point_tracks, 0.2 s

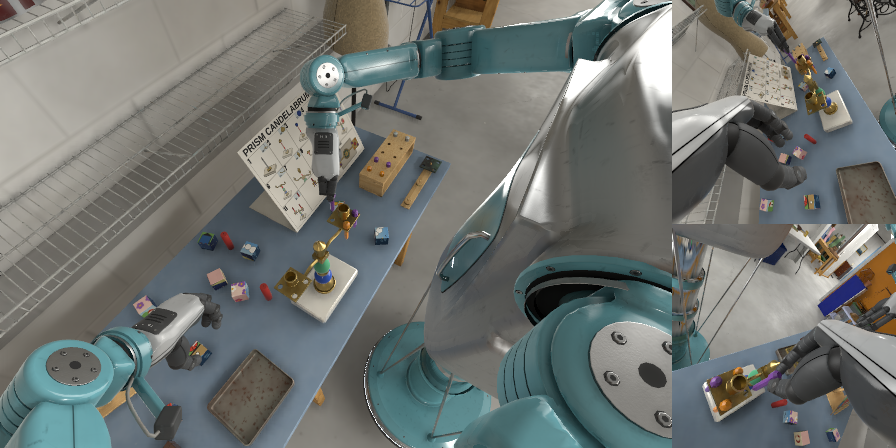R -11 -68 713, 3 57 82, -5 82 -56, 3, tips 15 35 124, 16 60 125, 7 45 62. L -200 173 508, 3 56 83, -21 81 -54, 40, tips 15 -19 124, 24 -74 126, 6 -74 125. Base. Camera 875, -3 -56 -83
0: (326.9, 147.7, 0.614)
1: (330.0, 186.4, 0.720)
2: (329.3, 194.6, 0.707)
3: (0.015, 0.035, 0.124)
4: (0.016, 0.060, 0.125)
5: (0.007, 0.045, 0.062)
10: (166.0, 311.0, 0.409)
11: (192.7, 359.5, 0.492)
12: (209.6, 319.6, 0.524)
13: (0.015, -0.019, 0.124)
14: (0.024, -0.074, 0.126)
15: (0.006, -0.074, 0.125)
base: (0.000, 0.000, 0.000)

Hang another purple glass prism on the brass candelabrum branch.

0: (327.3, 156.4, 0.636)
1: (330.3, 193.7, 0.739)
2: (329.7, 200.8, 0.728)
3: (0.016, 0.046, 0.120)
4: (0.018, 0.049, 0.121)
5: (0.007, 0.045, 0.063)
10: (165.9, 311.2, 0.409)
11: (192.6, 359.7, 0.491)
12: (209.5, 319.6, 0.524)
13: (0.015, -0.020, 0.124)
15: (0.006, -0.073, 0.125)
